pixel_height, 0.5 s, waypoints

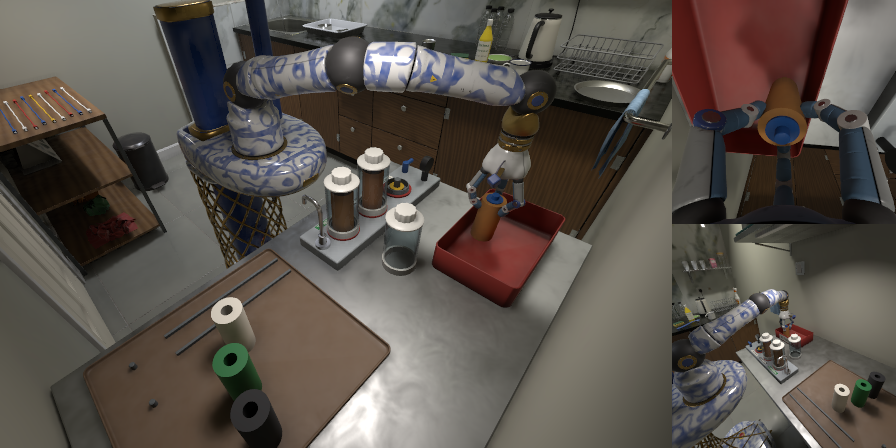R 339 479 586, 1 100 1, -40 0 92, 43, tips 0 -30 146, 25 14 145, -26 14 145. Base. Camera 582, -3 67 74, 100 4 0

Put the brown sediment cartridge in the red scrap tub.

R493198115500504500504t500497500i501501500m499501500 B500500500
